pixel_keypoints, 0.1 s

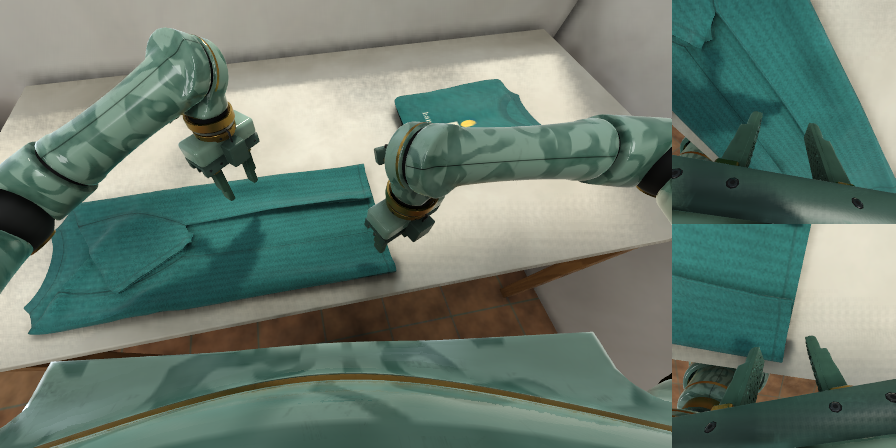R 103 25 485, 0 47 88, 83 -50 26, 46. L -183 -76 507, 2 58 82, 60 -66 45, 47. Base. Camera 1312, 0 -47 -89

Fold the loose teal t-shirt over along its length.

R568468500538534502567509498 L401353516434418513407446522 B500500500
